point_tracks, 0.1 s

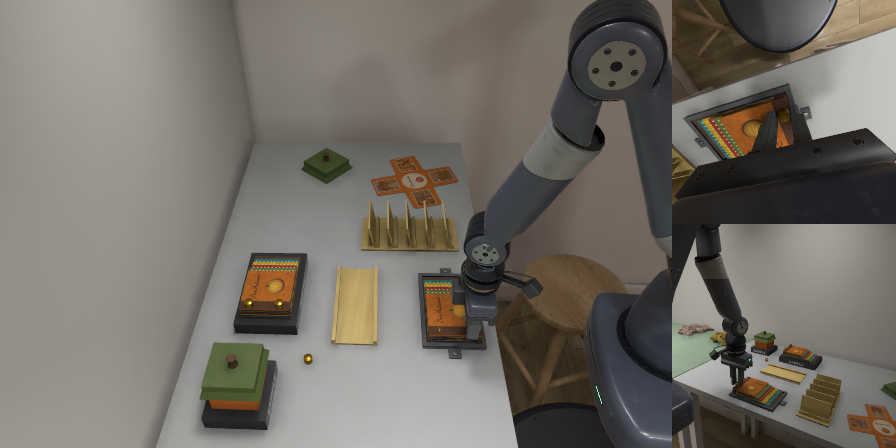R 252 190 1008, 5 75 66, -8 66 -74, 21. Base. Camera 869, -5 -75 -66
0: (479.1, 281.6, 0.929)
1: (469.7, 316.6, 1.024)
2: (472.0, 334.5, 0.993)
base: (0.000, 0.000, 0.000)

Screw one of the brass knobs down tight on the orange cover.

0: (479.2, 281.6, 0.929)
1: (464.9, 317.4, 1.023)
2: (477.2, 333.7, 0.994)
